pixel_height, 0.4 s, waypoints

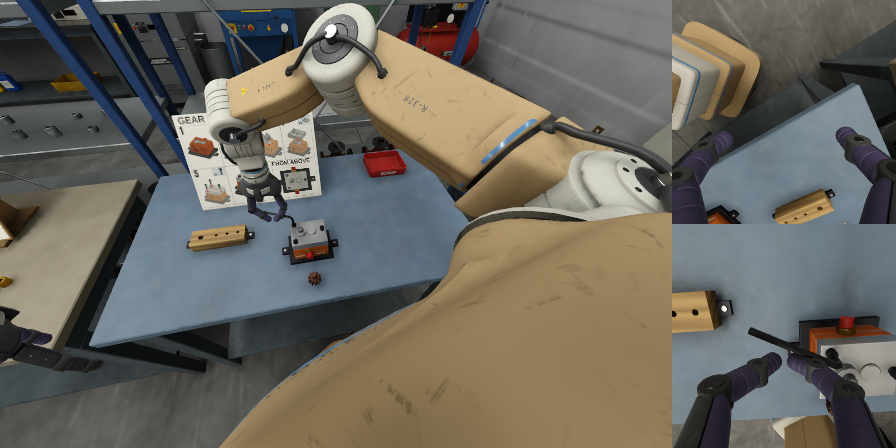R -174 477 391, 1 100 -1, 100 -1 9, 4, tips 0 -10 146, 0 11 147. L -430 408 58, 1 100 2, -95 0 32, 97, tips 0 57 146, 0 -56 146. Base. Head -41 52. Camera 599, 0 79 61, 100 0 0

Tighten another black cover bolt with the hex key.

R290200123501479502499t500500501i500499499 L065350191500500500499t500500500i500500500 B500500501 E500500
